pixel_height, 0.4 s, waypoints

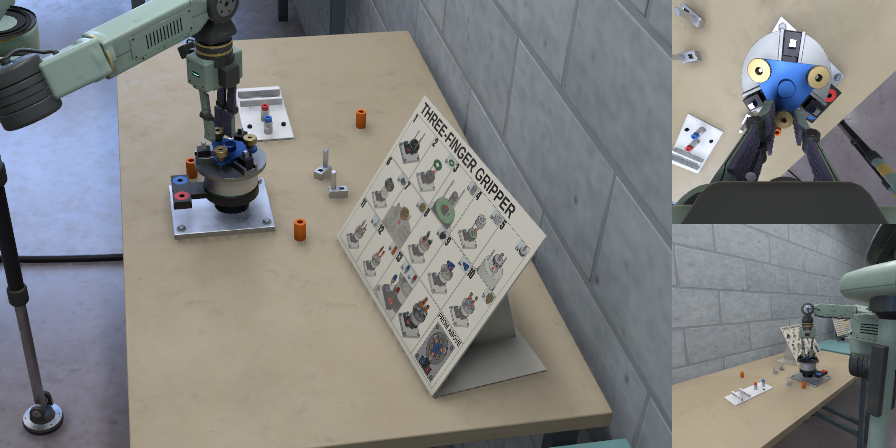R -185 982 1666, 0 100 0, -69 0 -72, 22. Base. Camera 1139, 1 58 81, 100 -3 0

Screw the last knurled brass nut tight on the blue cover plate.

R216126159500611500492 B500500500
